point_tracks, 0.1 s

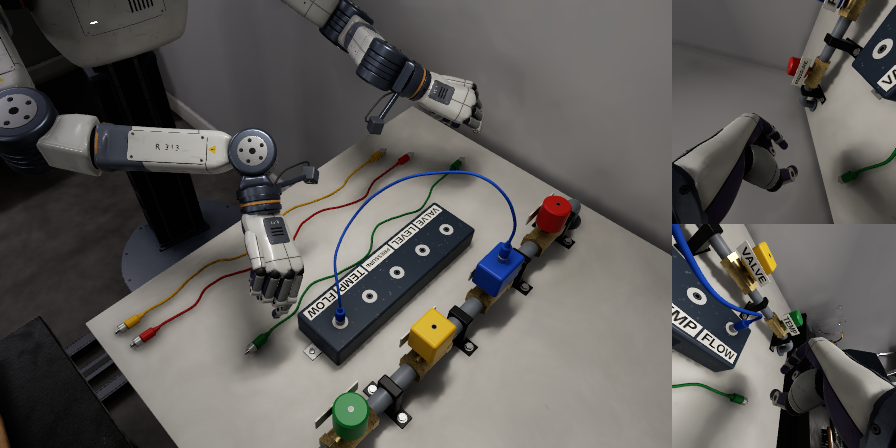R -100 118 793, -28 86 44, 60 51 -62, 16, tips 15 25 124, 15 68 125, 7 44 74, -10 40 66, -21 39 60. L 253 -192 1019, 50 20 84, -78 -32 54, 16, tips 15 -25 124, 16 -69 125, 6 -44 74, -10 -41 66, -21 -39 59. Base. Camera 807, 0 -64 -76
0: (287.9, 233.7, 0.740)
1: (263.0, 293.6, 0.804)
2: (275.2, 307.8, 0.782)
3: (0.015, 0.025, 0.124)
4: (0.015, 0.068, 0.125)
5: (0.007, 0.044, 0.074)
6: (-0.010, 0.040, 0.066)
7: (-0.021, 0.039, 0.060)
10: (444.5, 100.1, 0.918)
11: (455.9, 122.7, 1.028)
12: (472.9, 126.7, 1.009)
13: (0.015, -0.025, 0.124)
14: (0.016, -0.069, 0.125)
15: (0.006, -0.044, 0.074)
16: (-0.010, -0.041, 0.066)
17: (-0.021, -0.039, 0.059)
base: (0.000, 0.000, 0.000)

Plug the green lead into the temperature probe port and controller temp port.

0: (288.9, 243.0, 0.761)
1: (255.1, 301.3, 0.814)
2: (268.7, 315.4, 0.795)
7: (-0.021, 0.039, 0.059)
10: (442.5, 115.3, 0.953)
11: (455.3, 126.6, 1.064)
12: (470.9, 132.6, 1.046)
13: (0.015, -0.025, 0.125)
15: (0.006, -0.043, 0.074)
17: (-0.021, -0.039, 0.060)
